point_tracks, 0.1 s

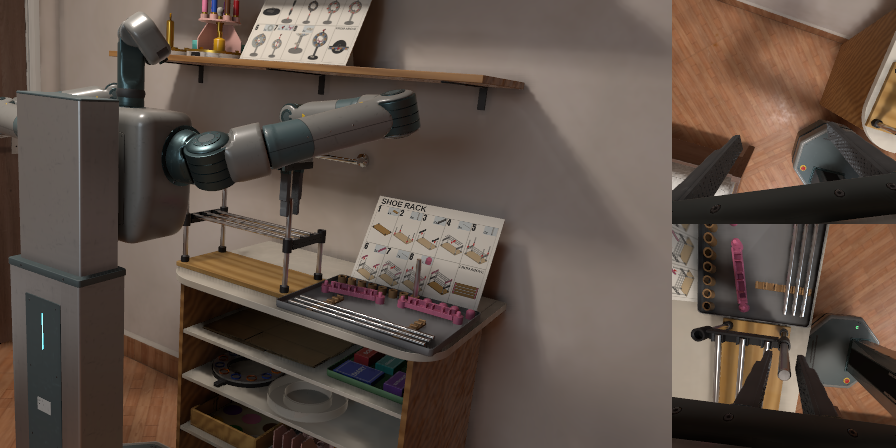R -129 -36 1692, -9 97 22, -55 14 -82, 36. L -730 -166 2012, -9 97 22, 99 11 -11, 128. Base. Camera 602, 8 -97 -22
0: (291.6, 167.1, 1.666)
1: (294.6, 208.9, 1.715)
2: (282.3, 211.2, 1.669)
10: (114.2, 136.3, 1.986)
11: (135.3, 175.1, 2.005)
12: (92.8, 170.5, 2.020)
base: (0.000, 0.000, 0.000)

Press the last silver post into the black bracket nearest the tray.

0: (291.4, 166.6, 1.666)
1: (294.5, 208.3, 1.715)
2: (282.2, 210.7, 1.669)
10: (114.2, 136.4, 1.987)
11: (135.3, 175.2, 2.005)
12: (92.8, 170.6, 2.021)
